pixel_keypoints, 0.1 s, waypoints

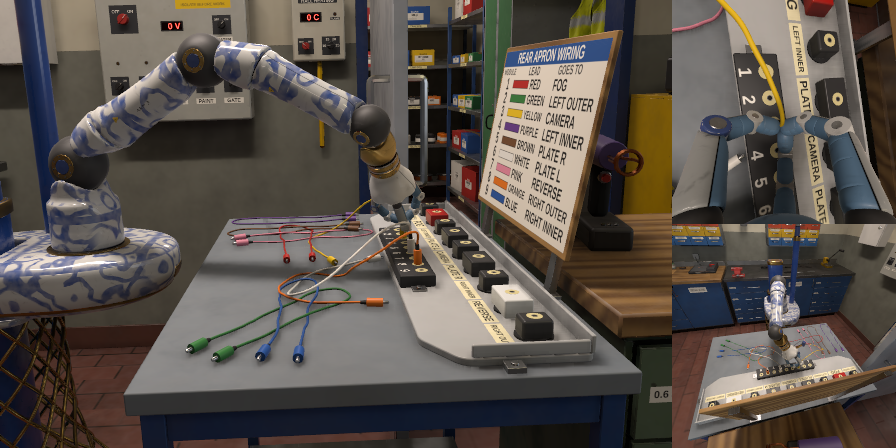R 141 -2 1275, 33 68 66, 85 9 -52, 1, tips 0 -14 132, 6 1 133, -4 4 133. Base. Camera 1203, -3 -97 -22

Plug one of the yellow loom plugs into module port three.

R554441502564504502576505500t500511494i482492487m514491487 B500501500
